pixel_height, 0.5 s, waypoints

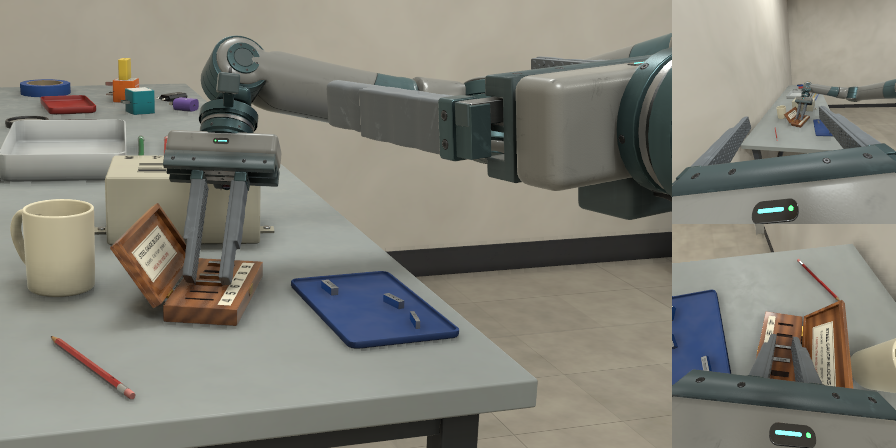R -133 391 1191, -6 77 -63, -99 1 10, 29. L 69 97 631, -48 7 87, 87 -5 48, 128. Camera 429, 1 27 96, 100 -3 0

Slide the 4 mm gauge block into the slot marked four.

R207263047501500500471 L453090332500500500500
